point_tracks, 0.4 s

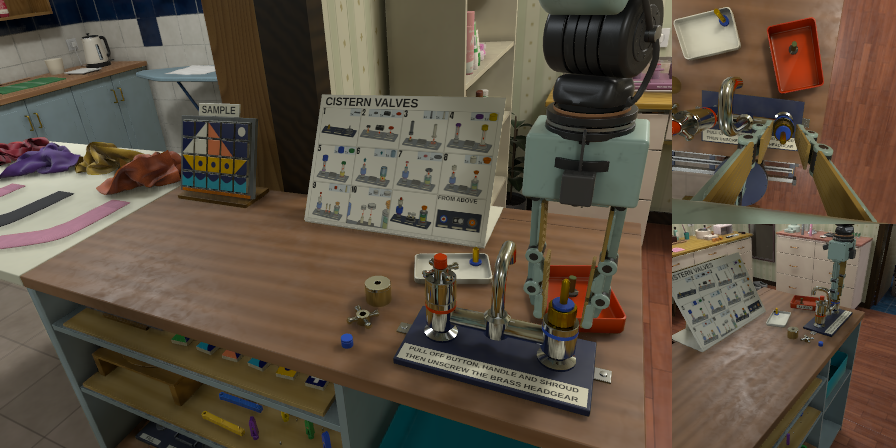R 304 103 665, 10 88 46, 87 14 -47, 45. Camera 1399, -10 -88 -46
0: (574.6, 220.8, 0.610)
1: (537.8, 295.5, 0.680)
2: (590.9, 306.2, 0.650)

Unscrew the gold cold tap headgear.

0: (574.5, 220.5, 0.611)
1: (545.6, 296.9, 0.676)
2: (582.1, 304.2, 0.655)
